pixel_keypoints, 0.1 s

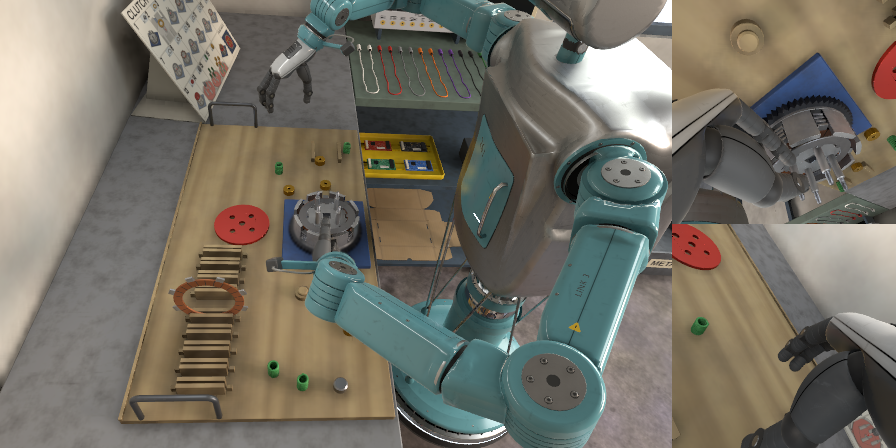R -111 -283 1069, -8 69 72, -89 28 -37, 79, tips 15 0 124, 24 94 125, 6 94 125. L -17 12 829, -4 -76 65, -8 -65 -76, 4, tips 16 -33 125, 15 -60 126, 6 -43 74. Base. Camera 1552, 8 -69 -72

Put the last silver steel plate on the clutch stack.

R452243500472311501431324499t500500500i500500500m500500500 L492598492489505490490520495t500499500i500500500m500500500 B500500500
